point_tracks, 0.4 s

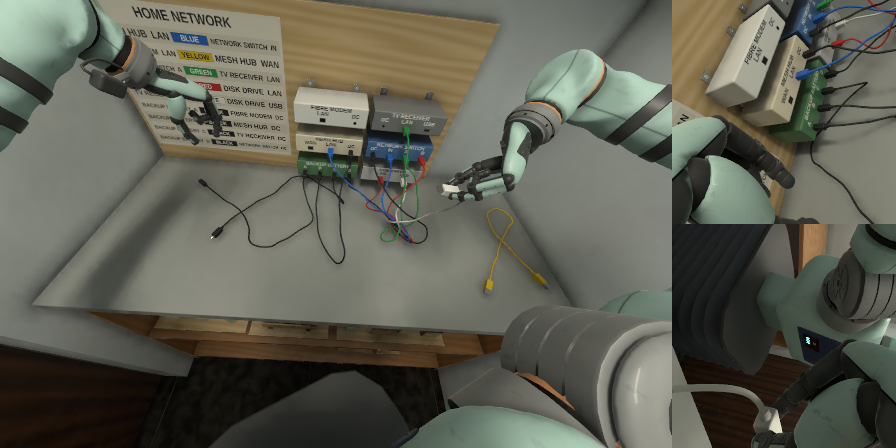R 192 -56 363, -78 33 54, -11 77 -63, 5, tips 13 26 105, 14 50 105, 6 38 53. L -246 -167 421, -9 62 78, -69 52 -50, 16, tips 13 -19 104, 13 -59 105, 5 -36 62. Base. Head -25 40. Camera 495, 8 -62 -78
0: (549.7, 151.7, 0.298)
1: (452.1, 183.6, 0.370)
2: (455.5, 194.0, 0.355)
3: (0.013, 0.026, 0.105)
4: (0.014, 0.050, 0.105)
5: (0.006, 0.038, 0.053)
10: (174.1, 57.7, 0.328)
11: (194.5, 137.3, 0.412)
12: (213.4, 131.1, 0.430)
13: (0.013, -0.019, 0.104)
14: (0.013, -0.059, 0.105)
15: (0.005, -0.036, 0.062)
base: (0.000, 0.000, 0.000)
head: (-0.429, 0.707)

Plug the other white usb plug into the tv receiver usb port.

0: (546.3, 142.3, 0.302)
1: (453.6, 163.6, 0.396)
2: (450.9, 169.2, 0.385)
3: (0.014, 0.038, 0.101)
4: (0.015, 0.039, 0.101)
10: (174.1, 57.8, 0.328)
11: (194.5, 137.3, 0.412)
12: (213.4, 131.1, 0.430)
13: (0.012, -0.019, 0.104)
14: (0.012, -0.059, 0.105)
head: (-0.427, 0.707)
